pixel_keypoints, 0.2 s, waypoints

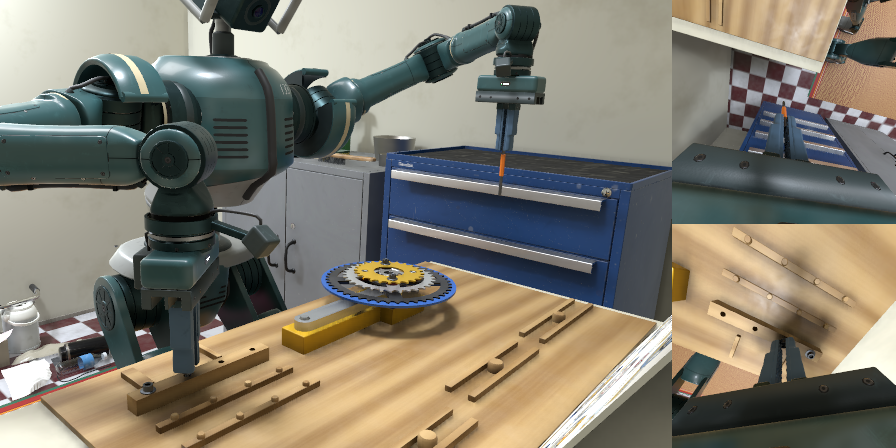R -155 137 590, -3 97 23, -3 23 -97, 8. L 309 -147 1046, -4 97 23, -76 -18 62, 4. Base. Camera 321, 4 -97 -23

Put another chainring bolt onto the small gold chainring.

R348480489352644483351656496 L673279500661378499671380502 B500500500
